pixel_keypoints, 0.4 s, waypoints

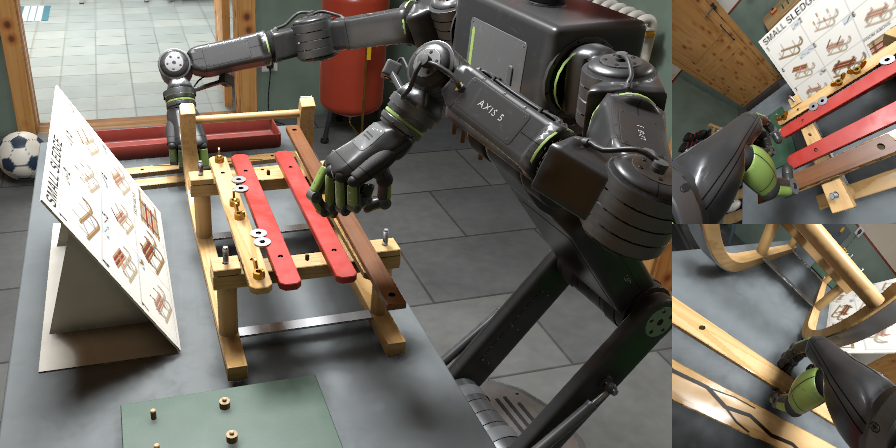R -286 -101 1554, -4 87 50, 33 48 -81, 37, tips 15 20 124, 24 73 125, 7 73 125, -10 40 66, -21 39 60. L 20 -9 1012, -3 87 49, 93 -15 33, 21, tips 17 -22 106, 17 -72 108, 6 -44 74, -10 -40 66, -21 -40 59. Base. Camera 703, 4 -87 -49

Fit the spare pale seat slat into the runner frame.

R358347501360422496363433506t500505500i500494500m500493500r500500500l499500500 L518365500529485501497492500t500501501i500500500m500500500r500500500l500500500 B500500500
